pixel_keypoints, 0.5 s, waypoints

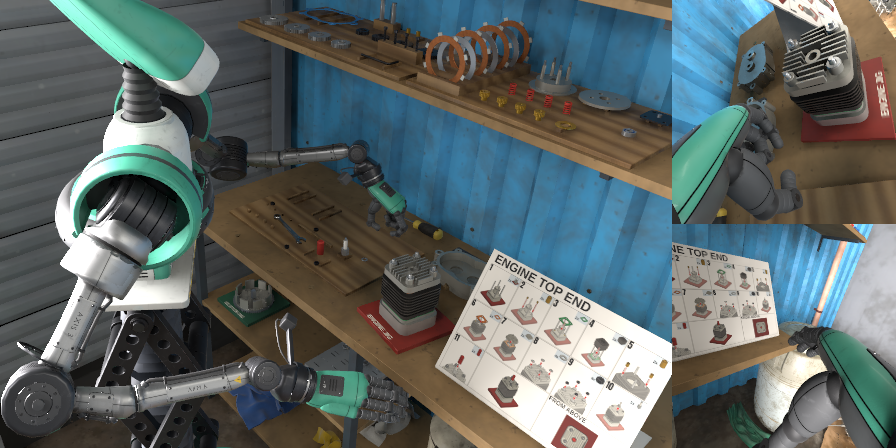R 58 318 1160, 43 53 73, 90 -16 -41, 96, tips 15 -21 118, 21 115 119, 4 116 120, -12 116 116, -28 111 97. L 125 25 1648, -7 84 53, -86 -32 39, 16, tips 17 -25 106, 17 -69 108, 6 -43 74, -10 -40 65, -21 -39 60. Base. Camera 1038, 5 -85 -52

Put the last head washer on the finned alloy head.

R503726500503764499560759501t500500500i500500500m500500499r500500500l500502499 L535484597528535594535541593t500500500m500500500l500500500
